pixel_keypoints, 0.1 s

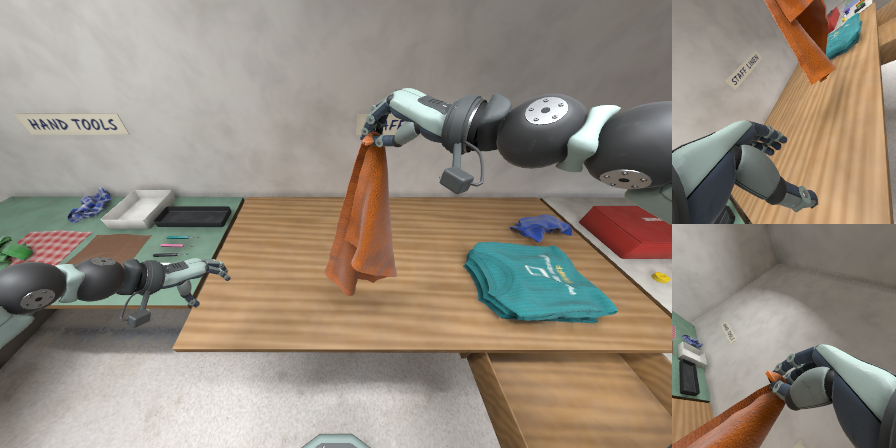R 59 -135 364, -52 20 83, -52 -85 -12, 0, tips 15 39 102, 22 48 105, 3 48 105, -10 44 102. L -296 154 543, 18 69 71, -61 64 -46, 69, tips 12 2 104, 18 -80 106, 3 -80 105, -11 -81 102. Base. Head 0 42. Camera 1537, 0 -74 -67

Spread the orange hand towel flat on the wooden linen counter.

R603294506539381504534364504t501519490i495485493m500493497r500500500 L356534545374603523403566518t500499500i500499500m500501500r500501500 B500500500
